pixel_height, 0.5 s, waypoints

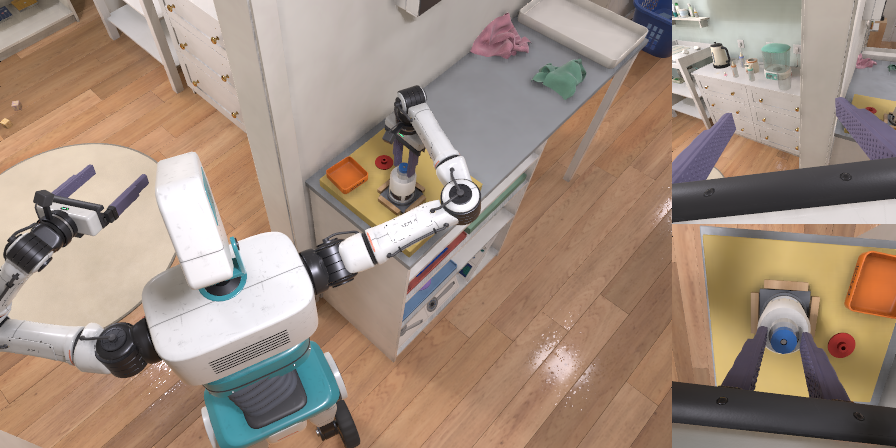R 150 1234 990, 0 100 0, -64 0 77, 42. L -515 935 742, 31 29 91, 95 -9 -30, 128. Base. Camera 1413, -3 84 54, 100 4 0

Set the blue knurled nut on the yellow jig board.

R403166180501618500500
